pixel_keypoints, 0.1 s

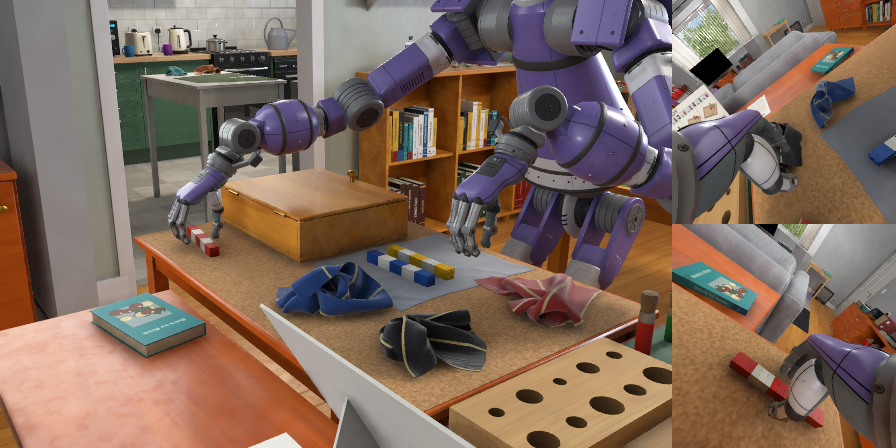R -281 23 1394, 1 96 30, -86 16 -49, 47, tips 15 16 124, 21 78 125, 4 78 125, -13 79 122. L 214 28 1037, 1 95 30, 83 -18 54, 34, tips 15 -22 124, 21 -72 126, 4 -71 125, -13 -72 121. Base. Camera 1239, -1 -95 -30

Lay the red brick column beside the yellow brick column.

R361434500382513502348522499t500500500r500500500 L641413500650521501623531499t500500500i500500500m500500500r500500500
